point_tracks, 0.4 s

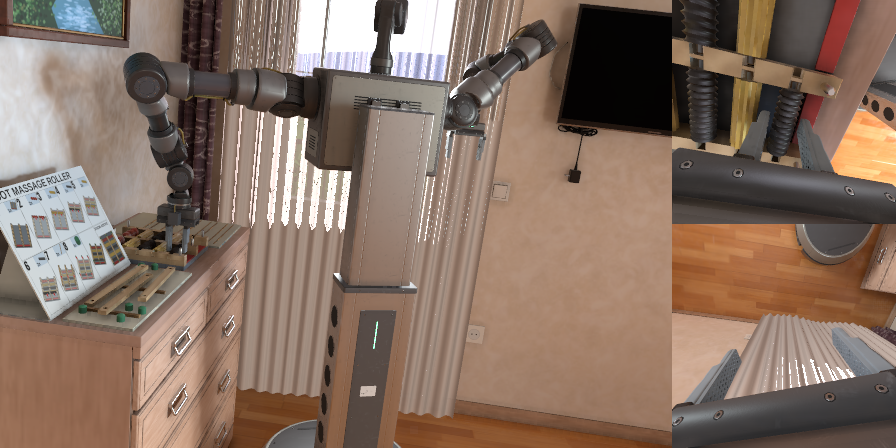R 453 -243 2254, -11 96 24, -96 -4 -28, 110. L -460 68 1834, -11 96 24, 99 13 -8, 35. Base. Camera 601, 11 -96 -24
0: (467.9, 120.7, 2.226)
1: (478.9, 155.9, 2.273)
2: (445.9, 153.3, 2.236)
10: (178.0, 206.2, 1.805)
11: (185.0, 247.7, 1.832)
12: (166.7, 245.2, 1.836)
base: (0.000, 0.000, 0.000)

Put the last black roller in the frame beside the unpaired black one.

0: (468.2, 120.8, 2.225)
1: (479.1, 156.0, 2.272)
2: (446.1, 153.4, 2.236)
10: (178.9, 188.5, 1.853)
11: (187.5, 229.5, 1.879)
12: (166.1, 226.6, 1.884)
